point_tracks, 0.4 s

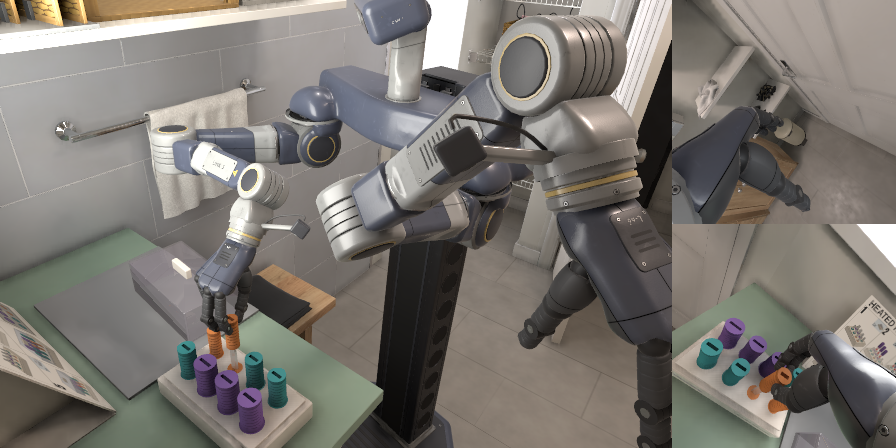R -179 166 826, -3 89 46, -55 37 -75, 16, tips 15 32 124, 24 63 126, 6 63 124, -11 43 56, -22 42 51. L 187 121 355, -2 86 52, -43 -48 77, 96, tips 15 12 123, 21 -106 124, 4 -106 125, -13 -107 122, -28 -104 102. Base. Camera 736, 3 -86 -51
0: (225.3, 260.2, 0.772)
1: (238.0, 314.5, 0.840)
2: (223.0, 325.4, 0.813)
3: (0.015, 0.032, 0.124)
4: (0.024, 0.063, 0.126)
5: (0.006, 0.063, 0.124)
6: (-0.011, 0.043, 0.056)
7: (-0.022, 0.042, 0.051)
10: (645.9, 253.8, 0.293)
11: (530.1, 335.8, 0.400)
12: (662.8, 453.8, 0.310)
13: (0.015, 0.012, 0.123)
14: (0.021, -0.106, 0.124)
15: (0.004, -0.106, 0.125)
16: (-0.013, -0.107, 0.122)
17: (-0.028, -0.104, 0.102)
base: (0.000, 0.000, 0.000)

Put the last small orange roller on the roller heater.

0: (224.7, 264.2, 0.774)
1: (234.6, 319.8, 0.838)
2: (225.8, 326.2, 0.822)
3: (0.016, 0.042, 0.121)
4: (0.023, 0.055, 0.124)
5: (0.006, 0.059, 0.123)
6: (-0.011, 0.043, 0.055)
10: (645.1, 253.6, 0.293)
11: (529.8, 335.7, 0.400)
12: (662.3, 453.6, 0.311)
